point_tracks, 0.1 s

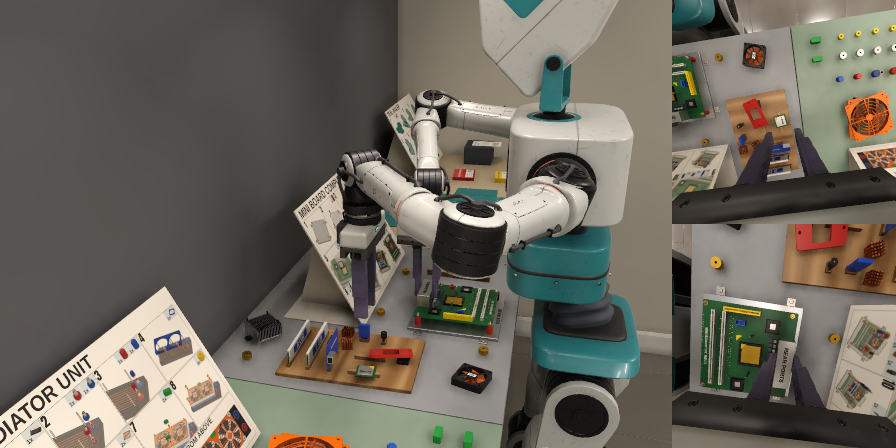R 208 152 1462, 3 93 36, -95 -8 30, 27. L 53 148 1163, 3 93 36, -31 35 -88, 40. Base. Camera 722, -3 -93 -36
0: (426.5, 241.1, 1.418)
1: (435.8, 290.5, 1.455)
2: (415.3, 288.1, 1.469)
10: (362.7, 243.2, 1.120)
11: (359.3, 311.5, 1.137)
12: (368.2, 296.5, 1.189)
base: (0.000, 0.000, 0.000)

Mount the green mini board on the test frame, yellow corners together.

0: (426.4, 241.0, 1.418)
1: (439.1, 290.8, 1.452)
2: (412.1, 287.8, 1.471)
10: (362.7, 243.0, 1.120)
11: (359.4, 311.4, 1.137)
12: (368.3, 296.4, 1.189)
